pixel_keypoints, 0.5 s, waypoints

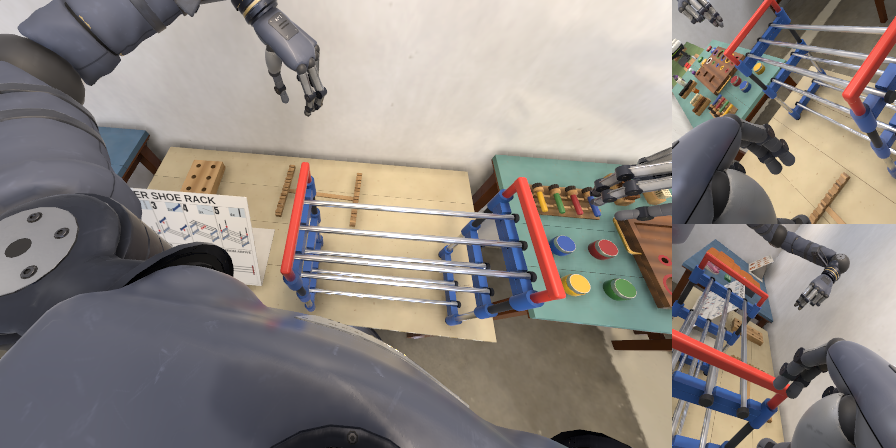R 426 -29 371, -39 28 87, -85 -46 -23, 45, tips 15 17 124, 24 77 125, 6 77 125, -10 40 66, -21 39 60. L -76 -242 481, 0 46 89, -87 -44 23, 45, tips 15 -16 124, 24 -76 125, 7 -77 126, -10 -41 66, -22 -40 59. Base. Head 25 63. Camera 750, 0 -45 -89

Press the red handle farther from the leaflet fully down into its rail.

R850397421754485433721477472t500506499i500494500m500494499r500500500l500500499 L450212500448310499473324502t500500500i500500500r500500500l500500500 B500500500
